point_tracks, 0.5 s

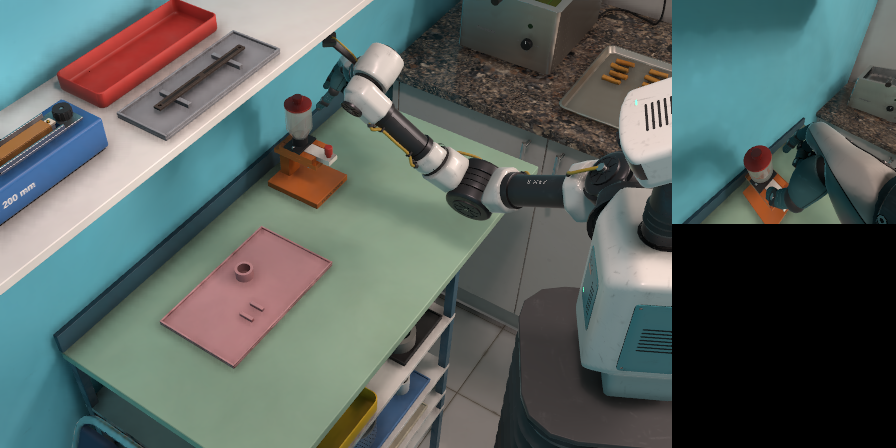R -23 -267 1770, -56 51 65, 18 -69 70, 36, tips 15 11 124, 15 82 125, 6 43 74, -10 40 66, -21 39 59. Base. Camera 2244, -2 -71 -71
0: (357.6, 55.7, 1.692)
1: (321.1, 101.0, 1.750)
2: (326.4, 84.9, 1.790)
3: (0.015, 0.011, 0.124)
4: (0.015, 0.082, 0.125)
5: (0.006, 0.043, 0.074)
6: (-0.010, 0.040, 0.066)
7: (-0.021, 0.039, 0.059)
base: (0.000, 0.000, 0.000)

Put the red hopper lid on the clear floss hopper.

0: (364.9, 58.7, 1.681)
1: (328.1, 104.5, 1.739)
2: (333.3, 88.2, 1.779)
3: (0.014, 0.011, 0.124)
4: (0.015, 0.083, 0.126)
5: (0.006, 0.044, 0.074)
6: (-0.010, 0.041, 0.065)
